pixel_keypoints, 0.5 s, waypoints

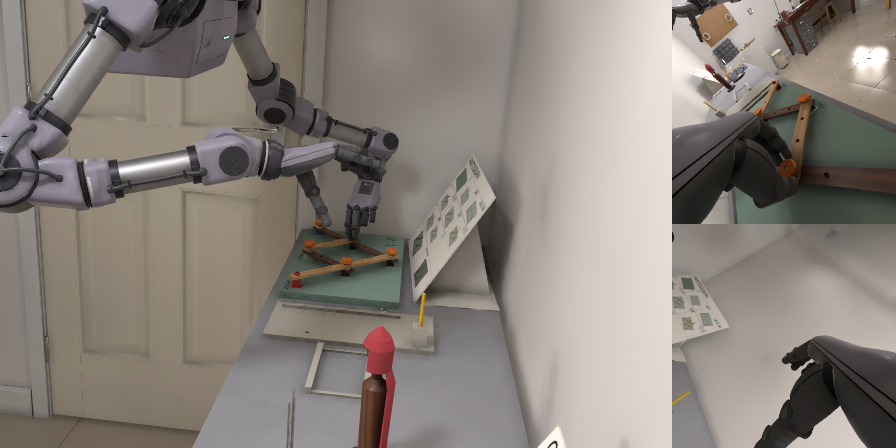R 23 -47 1250, 66 71 23, 68 -70 20, 96, tips 15 -12 123, 26 105 124, 5 106 125, -16 106 122, -40 102 103. L 49 21 1956, -7 94 33, 27 -30 91, 23, tips 15 -29 124, 22 -67 125, 5 -66 125, -12 -43 55, -28 -40 51. Base. Camera 690, 6 -95 -31

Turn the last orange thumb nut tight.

R465378500489493500536421500i500500500m500500500r500500500 L520445500511507499523515501t500503500i500500500m500499500r500501505l500501504 B500500500
